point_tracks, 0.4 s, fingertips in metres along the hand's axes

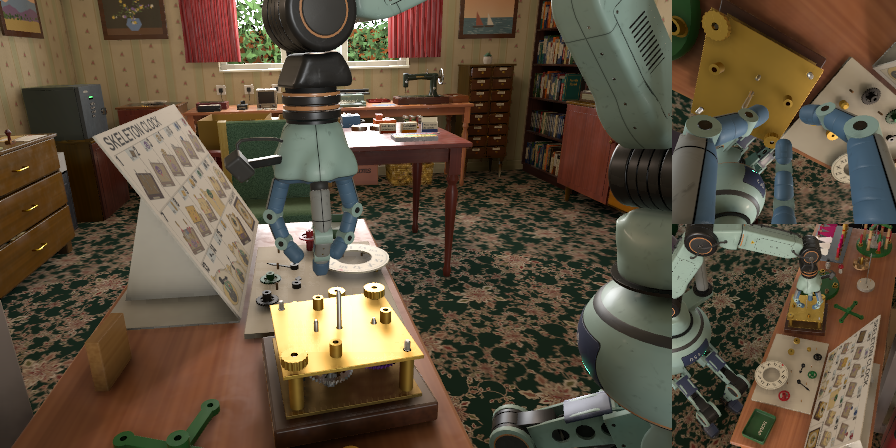R -21 33 541, 2 94 33, -17 -32 93, 35, tips 0 -25 147, 22 13 146, -22 13 146. Base. Camera 360, -2 -94 -33
0: (312.3, 147.2, 0.501)
1: (319.7, 261.7, 0.515)
2: (313.4, 243.4, 0.566)
3 thumb: (0.000, -0.025, 0.147)
4 index: (0.022, 0.013, 0.146)
5 middle: (-0.022, 0.013, 0.146)
base: (0.000, 0.000, 0.000)

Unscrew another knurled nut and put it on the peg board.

0: (286.9, 177.8, 0.415)
1: (274.2, 312.1, 0.433)
2: (311.3, 289.2, 0.475)
4 index: (0.022, 0.012, 0.147)
5 middle: (-0.021, 0.012, 0.146)
